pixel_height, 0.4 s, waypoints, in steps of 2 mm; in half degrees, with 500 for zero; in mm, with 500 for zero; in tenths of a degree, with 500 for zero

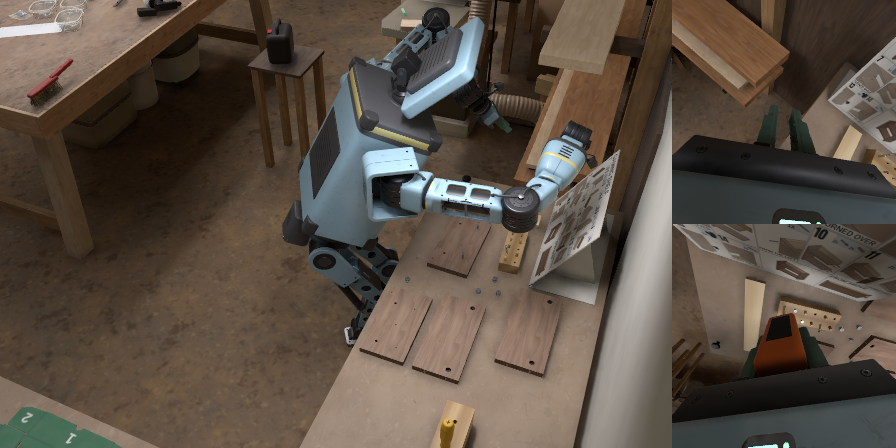R 571 1315 1544, -21 98 7, 8 9 -99, 42. L 515 1319 1885, 71 70 6, 9 0 -100, 18. Base. Camera 2312, -3 68 73, 100 5 0

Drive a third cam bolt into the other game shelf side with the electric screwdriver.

R545189498500500500490 L506126497500499499500 B500500500
